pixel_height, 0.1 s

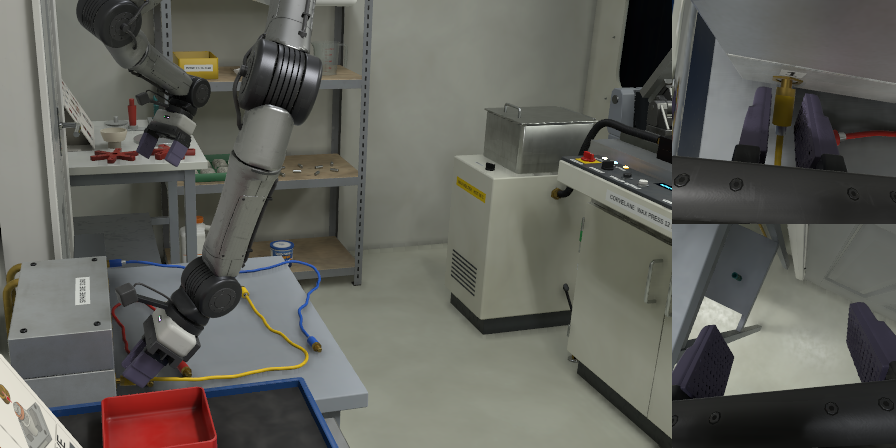R -403 471 1852, -38 81 -45, -77 -1 64, 94. L -287 619 1101, -65 74 -19, -29 0 96, 22. Base. Camera 666, 1 32 95, 100 -3 0

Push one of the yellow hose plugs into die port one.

R157154195 L136369048500500501500 B500500500
